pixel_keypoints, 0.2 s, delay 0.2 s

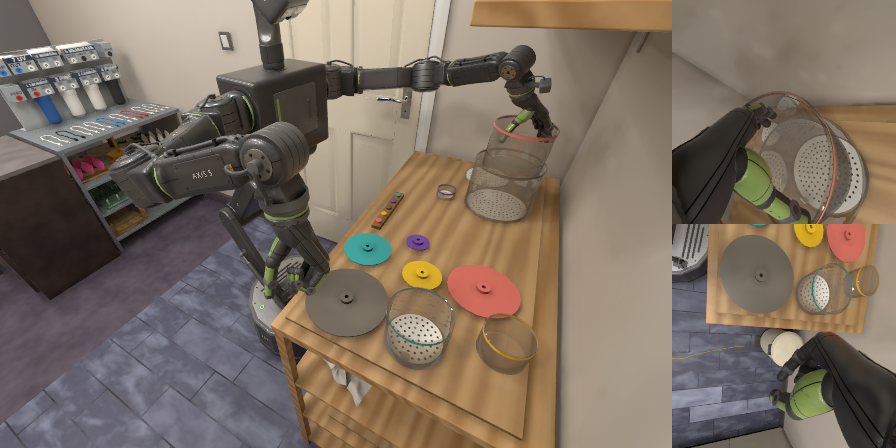R -88 107 482, -46 87 21, 77 26 59, 4, tips 16 33 124, 16 60 125, 7 44 74, -10 40 66, -22 39 59. L 541 -241 897, -9 79 60, -98 3 -18, 96, tips 12 15 120, 21 -124 113, 4 -119 116, -12 -123 111, -28 -117 92. Base. Camera 635, -3 -78 -62

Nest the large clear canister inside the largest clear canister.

R477501500438598503449600497t500500500i500500500m500500500r500500500l501500499 L694346547659404544692404543t502514494m500495498r500498499l499496496 B500500500
